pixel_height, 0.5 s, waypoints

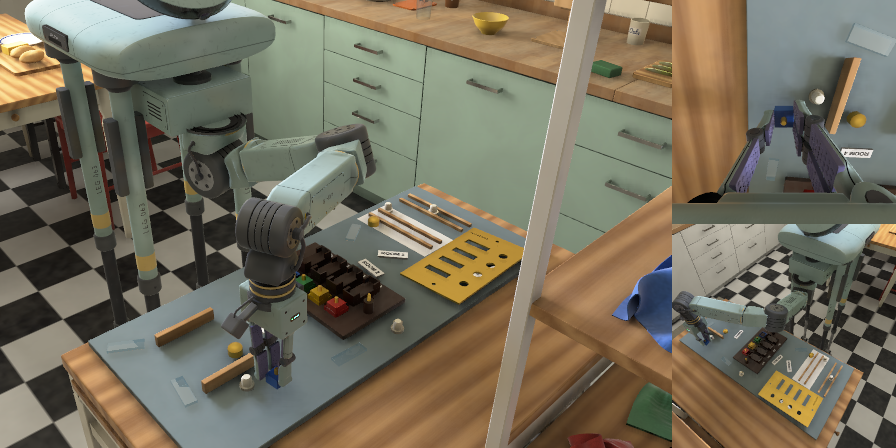R -78 701 725, 0 100 -1, -75 1 66, 23. Base. Camera 770, 1 53 85, 100 -1 0

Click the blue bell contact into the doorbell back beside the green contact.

R280303110501505500490 B500500500
